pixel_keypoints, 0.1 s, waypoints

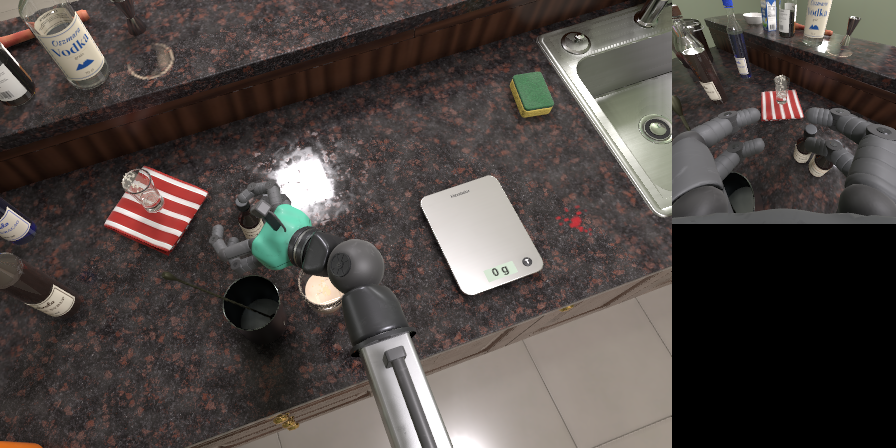R -160 -9 819, -75 -26 60, 52 -80 30, 45, tips 18 -32 135, 18 30 131, -18 30 131, -18 -30 131. Camera 952, -4 -42 -91

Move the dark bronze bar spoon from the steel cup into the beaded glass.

R464544487393555476412496482t500500498i500500500m500500500r500500500
